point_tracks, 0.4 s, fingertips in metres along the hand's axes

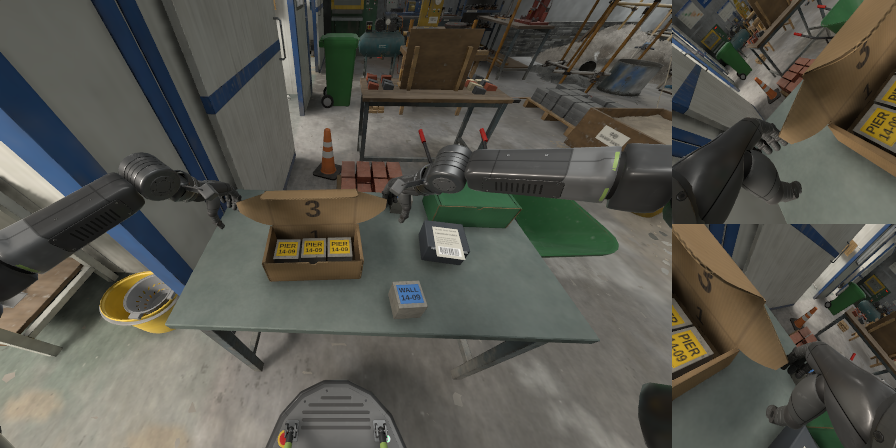R 166 -39 638, 0 68 73, -39 -68 63, 57, tips 15 11 124, 21 83 125, 4 83 125, -12 83 122, -27 85 109. L -297 -24 624, 0 68 73, -31 70 -65, 57, tips 15 -11 125, 21 -83 126, 4 -83 125, -13 -84 122, -27 -85 109. Base. Head 0 45. Camera 600, 0 -68 -73
0: (402.9, 174.0, 0.550)
1: (401.2, 218.4, 0.613)
2: (386.2, 201.1, 0.662)
3 thumb: (0.015, 0.011, 0.124)
4 index: (0.021, 0.083, 0.125)
5 middle: (0.004, 0.083, 0.125)
6 ring: (-0.012, 0.083, 0.122)
7 little: (-0.027, 0.085, 0.109)
10: (210.7, 178.8, 0.536)
11: (219.5, 224.1, 0.599)
12: (236.5, 205.6, 0.649)
13 thumb: (0.015, -0.011, 0.125)
14 index: (0.021, -0.083, 0.126)
15 middle: (0.004, -0.083, 0.125)
16 ring: (-0.013, -0.084, 0.122)
17 little: (-0.027, -0.085, 0.109)
base: (0.000, 0.000, 0.000)
head: (0.000, 0.777)

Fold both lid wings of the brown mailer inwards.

0: (391.7, 174.4, 0.551)
1: (391.2, 218.8, 0.615)
2: (377.1, 201.3, 0.663)
6 ring: (-0.012, 0.084, 0.121)
10: (222.8, 178.5, 0.539)
11: (230.2, 223.5, 0.602)
12: (246.3, 205.1, 0.652)
14 index: (0.021, -0.084, 0.125)
